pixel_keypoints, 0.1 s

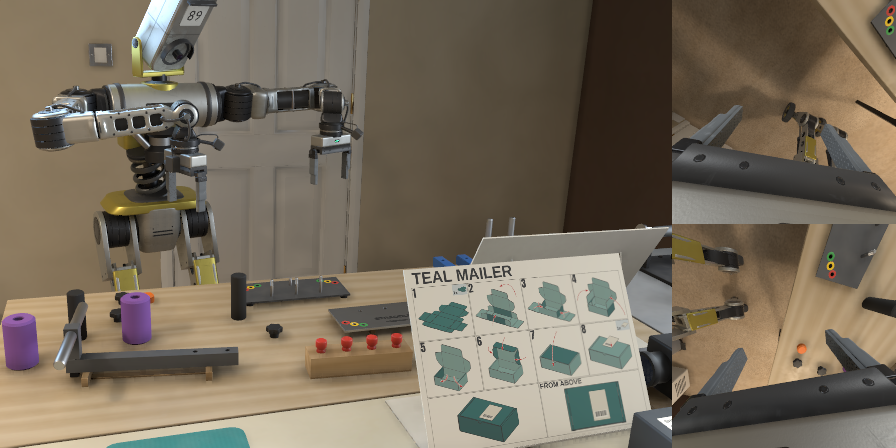R -359 -55 1747, -4 96 28, 71 23 -67, 110. L -18 -132 2050, -4 96 29, -71 18 -68, 110. Base. Camera 670, 4 -96 -28

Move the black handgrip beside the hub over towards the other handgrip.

R349391500335457500366473500 L494366499476433500509424500 B506501528
